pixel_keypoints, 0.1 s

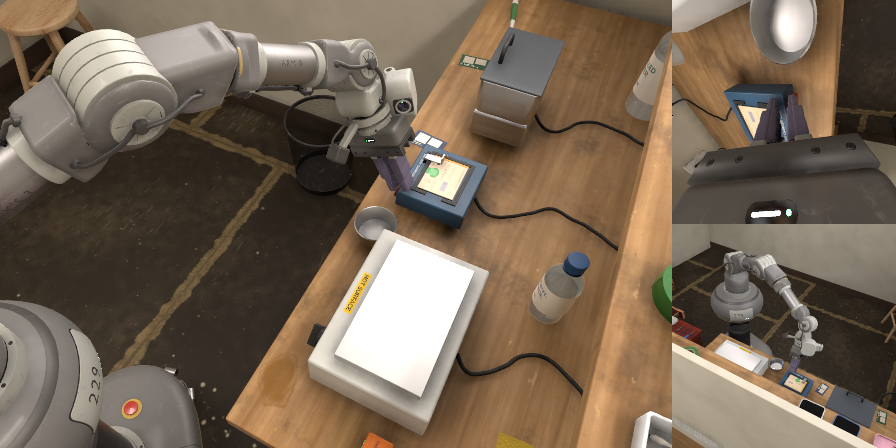R 109 -73 875, 41 69 59, -78 -7 62, 15. Camera 715, -1 -59 -81

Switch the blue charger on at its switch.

R538350500576435494549434508
